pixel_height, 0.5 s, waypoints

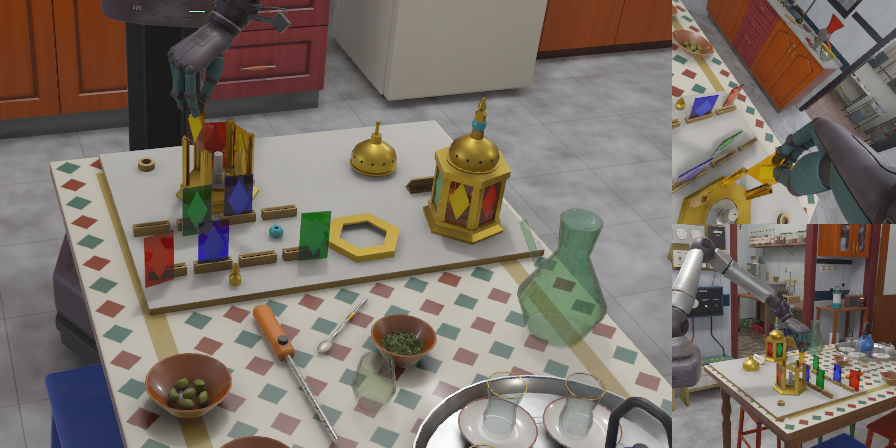R -171 832 1578, -8 100 -5, -70 -10 -71, 0, tips 15 39 124, 24 53 125, 6 52 125, -10 42 56, -22 42 51. Camera 1039, 4 55 83, 100 -8 0

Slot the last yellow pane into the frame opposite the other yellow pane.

R194124172500500500501t501514495i498494498m499493497r500500500l500500500
